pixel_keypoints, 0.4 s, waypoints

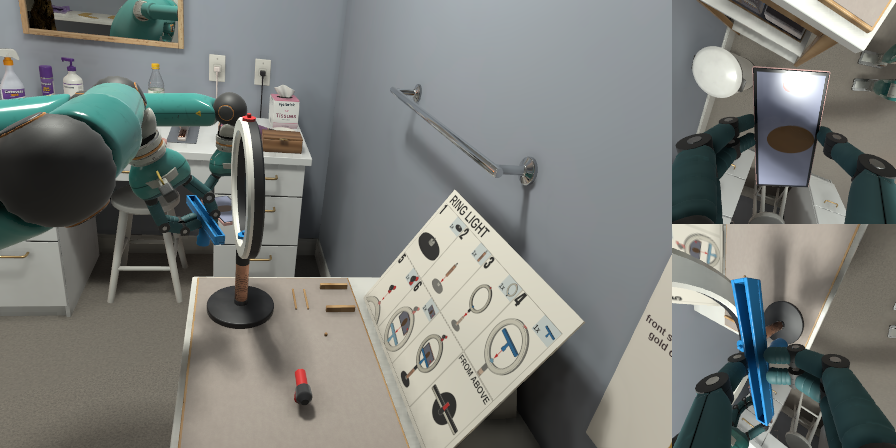R -240 7 829, 25 74 63, -82 50 -26, 7, tips 0 -34 151, 12 -10 129, -12 -11 129. L -254 -38 1175, -11 89 43, -82 16 -55, 64, tips 0 44 146, 12 -37 146, -12 -37 146. Base. Camera 1372, 12 -89 -44

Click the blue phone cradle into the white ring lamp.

R355393574394474553383481560t500537489i500484486m500485488 L393403500378478503405471496t500472494i500522495m500520496 B500500500
